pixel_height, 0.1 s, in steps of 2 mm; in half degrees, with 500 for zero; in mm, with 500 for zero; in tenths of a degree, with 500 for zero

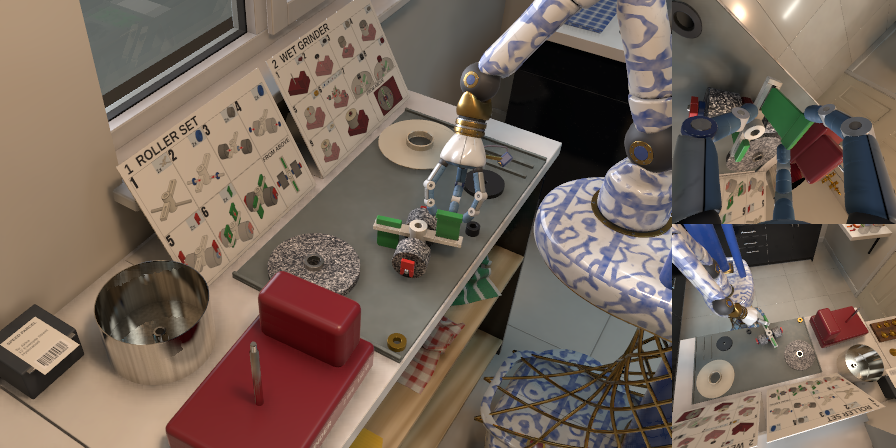R 234 959 1091, -18 84 -51, -26 -54 -80, 59, tips 0 -42 147, 31 17 147, -31 17 148. Base. Camera 1961, 1 67 74, 100 -1 0

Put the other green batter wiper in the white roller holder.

R451210499496500501485t500500500i478497494m520496494 B500500500
